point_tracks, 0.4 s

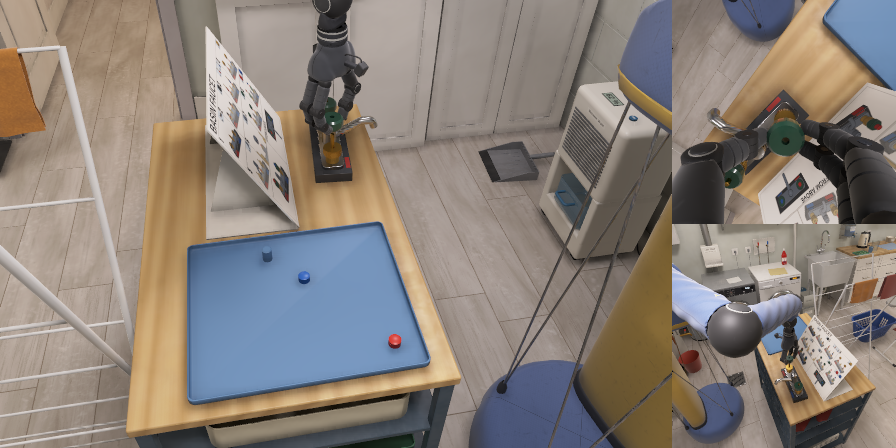R -7 -230 1247, 0 73 69, -69 50 -53, 38, tips 0 -31 176, 15 30 178, -15 29 178. Camera 837, 0 -73 -69
0: (331.5, 66.0, 1.165)
1: (340.9, 111.4, 1.262)
2: (322.2, 122.1, 1.232)
3: (0.000, -0.031, 0.176)
4: (0.015, 0.030, 0.178)
5: (-0.015, 0.029, 0.178)

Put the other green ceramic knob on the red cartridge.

0: (331.5, 67.5, 1.167)
1: (338.5, 113.9, 1.261)
2: (324.6, 121.9, 1.238)
3: (0.000, -0.018, 0.173)
4: (0.015, 0.019, 0.175)
5: (-0.015, 0.019, 0.175)
